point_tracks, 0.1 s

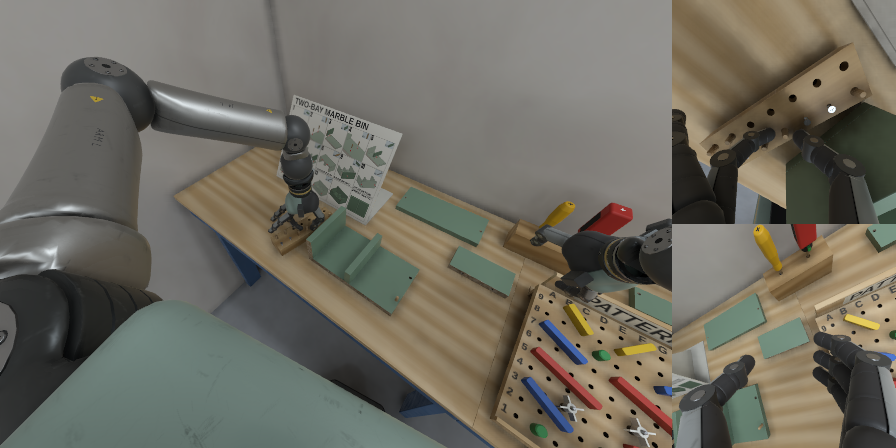R 419 68 468, 24 14 96, 57 78 -25, 67, tips 0 -43 144, 23 42 146, 0 42 147, -23 41 146. L -92 7 758, 0 64 77, 100 -2 1, 19, tips 0 19 145, 23 -102 129, 0 -18 147, -23 -102 129. Base. Camera 638, 0 -64 -77
0: (606.8, 258.9, 0.353)
1: (537.4, 240.3, 0.479)
2: (574.0, 277.9, 0.457)
3: (0.000, -0.043, 0.144)
4: (0.023, 0.042, 0.146)
5: (0.000, 0.042, 0.147)
6: (-0.023, 0.041, 0.146)
10: (300.9, 197.1, 0.666)
11: (311.5, 225.2, 0.758)
12: (298.7, 225.4, 0.758)
13: (0.000, 0.019, 0.145)
14: (0.023, -0.102, 0.129)
15: (0.000, -0.018, 0.147)
16: (-0.023, -0.102, 0.129)
base: (0.000, 0.000, 0.000)

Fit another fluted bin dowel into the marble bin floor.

0: (606.9, 259.0, 0.353)
1: (537.3, 240.1, 0.479)
2: (574.2, 278.1, 0.457)
10: (300.9, 196.9, 0.666)
11: (310.5, 225.0, 0.758)
12: (299.8, 225.2, 0.758)
13: (0.000, 0.015, 0.145)
15: (0.000, -0.013, 0.147)
